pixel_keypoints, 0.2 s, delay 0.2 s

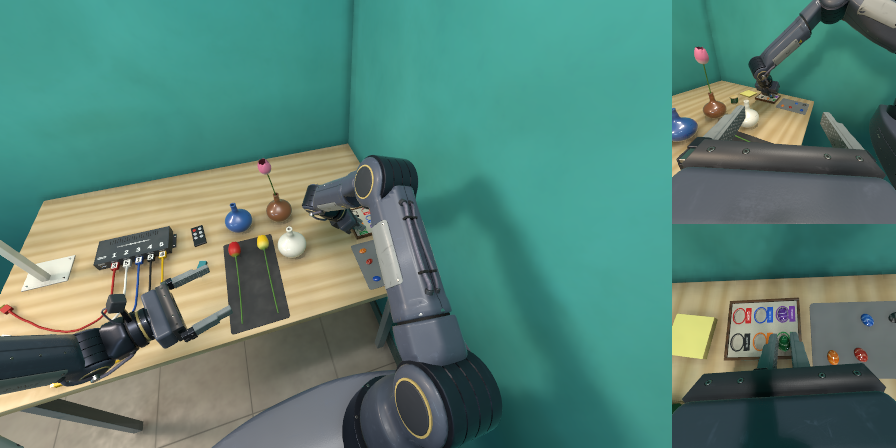R 80 2 964, 60 31 74, 38 70 -60, 17. L -257 140 611, 79 -40 47, 61 60 -51, 110. Camera 775, 0 -65 -76

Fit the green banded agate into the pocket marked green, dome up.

R501481509522496502524505508 L316644500391632500366566500
